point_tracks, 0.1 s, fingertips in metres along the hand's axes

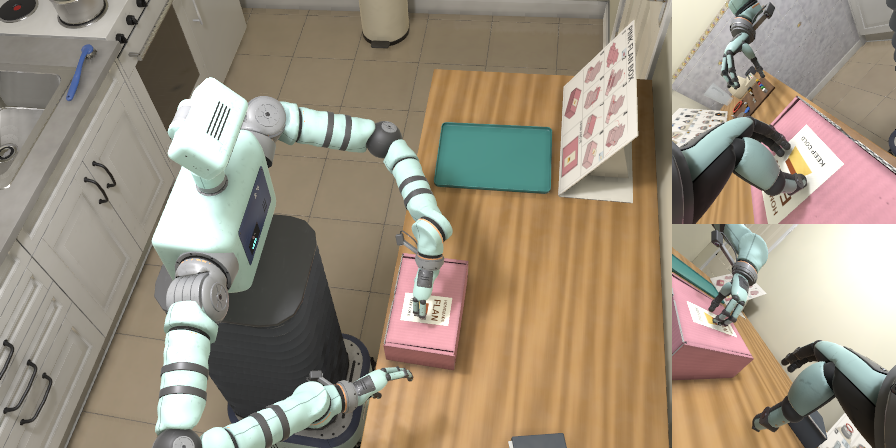R 121 348 1516, 58 31 76, 73 -61 -31, 71, tips 13 -2 105, 18 82 106, 4 81 106. L 205 191 1676, 13 57 81, 22 -81 54, 36, tips 13 -15 105, 18 -64 105, 4 -64 105. Base. Camera 2454, -13 -57 -81
0: (360.8, 376.3, 1.425)
1: (375.4, 395.2, 1.530)
2: (407.4, 372.7, 1.502)
3 thumb: (0.013, -0.002, 0.105)
4 index: (0.018, 0.082, 0.106)
5 middle: (0.004, 0.081, 0.106)
10: (419.4, 277.7, 1.578)
11: (422.7, 292.9, 1.691)
12: (419.0, 313.5, 1.661)
13 thumb: (0.013, -0.015, 0.105)
14 index: (0.018, -0.064, 0.105)
15 middle: (0.004, -0.064, 0.105)
base: (0.000, 0.000, 0.000)

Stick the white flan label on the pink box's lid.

0: (360.5, 376.0, 1.425)
1: (373.6, 396.2, 1.532)
2: (408.9, 371.4, 1.500)
3 thumb: (0.013, -0.011, 0.103)
4 index: (0.018, 0.089, 0.104)
5 middle: (0.004, 0.089, 0.105)
10: (415.9, 279.5, 1.589)
11: (419.4, 294.5, 1.701)
12: (415.7, 315.0, 1.671)
13 thumb: (0.012, -0.015, 0.105)
14 index: (0.018, -0.063, 0.105)
15 middle: (0.003, -0.064, 0.106)
